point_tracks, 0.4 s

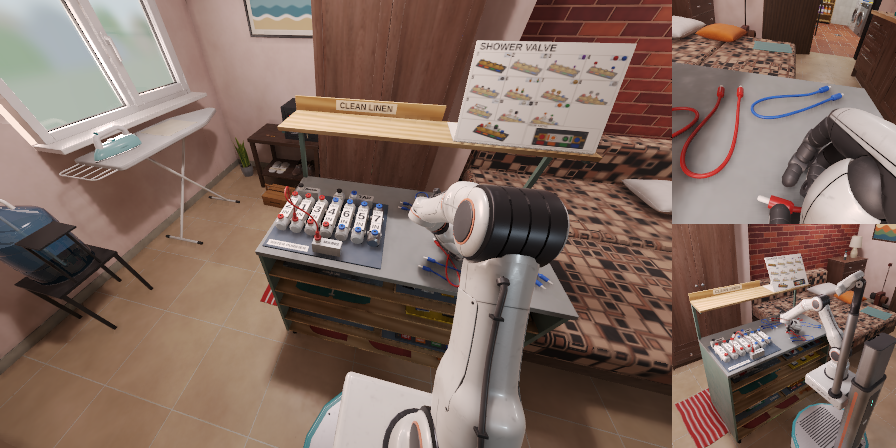R 462 82 893, 21 38 90, 89 31 -34, 11, tips 24 43 155, 25 89 157, 9 61 106, -14 57 94, -30 55 85. Base. Head 14 43. Camera 1541, 0 -73 -69
0: (459.5, 233.4, 0.785)
1: (446.8, 242.2, 0.899)
2: (455.0, 244.8, 0.888)
3: (0.024, 0.043, 0.155)
4: (0.025, 0.089, 0.157)
5: (0.009, 0.061, 0.106)
6: (-0.014, 0.057, 0.094)
7: (-0.030, 0.055, 0.085)
base: (0.000, 0.000, 0.000)
head: (0.236, 0.757)

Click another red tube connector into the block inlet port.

0: (457.3, 233.0, 0.786)
1: (445.0, 241.9, 0.899)
2: (453.1, 244.5, 0.889)
5: (0.009, 0.062, 0.106)
7: (-0.030, 0.056, 0.085)
